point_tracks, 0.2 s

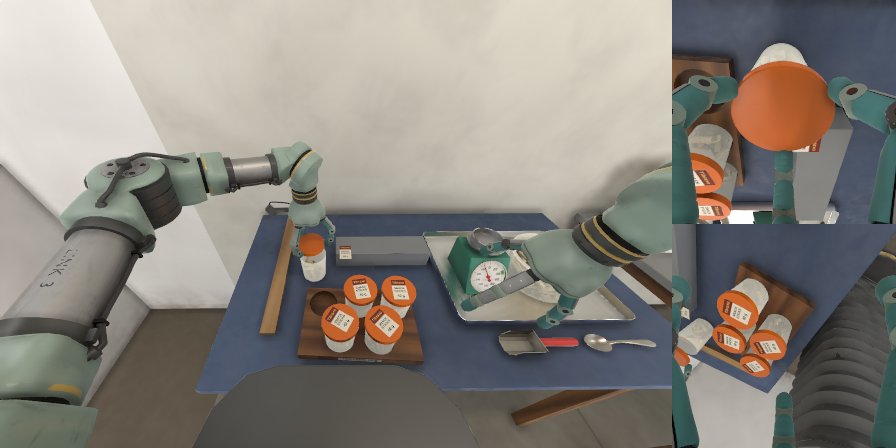R 291 117 397, -22 59 78, -13 77 -62, 142, tips 0 -83 146, 71 41 147, -71 41 146. L -75 51 638, 0 76 65, -52 -55 65, 78, tips 0 46 146, 41 -24 147, -41 -24 146. Base. Head 0 40. Camera 1368, 0 -76 -65
0: (569.3, 256.7, 0.304)
1: (486.0, 250.1, 0.448)
2: (516.5, 338.8, 0.346)
3: (0.000, -0.083, 0.146)
4: (0.071, 0.041, 0.147)
5: (-0.071, 0.041, 0.146)
10: (305.2, 206.8, 0.560)
11: (301.5, 231.1, 0.669)
12: (316.8, 251.8, 0.606)
13: (0.000, 0.046, 0.146)
14: (0.041, -0.024, 0.147)
15: (-0.041, -0.024, 0.146)
base: (0.000, 0.000, 0.000)
head: (0.000, 0.699)

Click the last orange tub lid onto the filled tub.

0: (569.2, 256.7, 0.303)
1: (485.8, 250.1, 0.447)
2: (516.4, 338.9, 0.346)
3: (0.000, -0.083, 0.147)
4: (0.070, 0.041, 0.147)
10: (308.4, 207.9, 0.558)
11: (305.9, 233.4, 0.664)
12: (318.5, 251.4, 0.608)
13: (0.000, 0.029, 0.143)
14: (0.018, -0.010, 0.141)
15: (-0.019, -0.011, 0.141)
head: (0.001, 0.699)
